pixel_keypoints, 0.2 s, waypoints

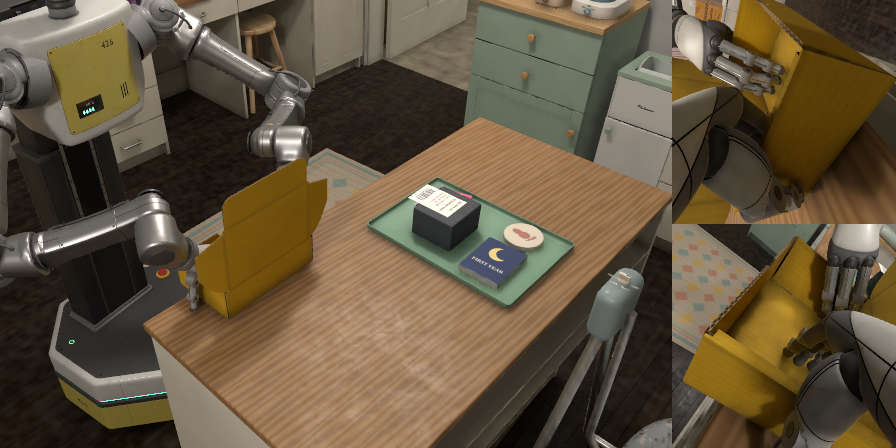R -258 138 1389, 2 79 61, 69 -45 56, 104, tips 9 -10 133, 24 112 135, 7 111 136, -12 113 132. L -91 47 1481, 43 88 20, 68 -46 58, 23, tips 15 -30 134, 25 -71 135, 6 -68 135, -12 -71 132. Base. Camera 1822, -1 -79 -62

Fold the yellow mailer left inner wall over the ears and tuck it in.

R374537509356622506399584506t500500500i501500500m500502502r500500500 L433462511464527500455535506t500499500i501502500m501500500r500506500 B500500500
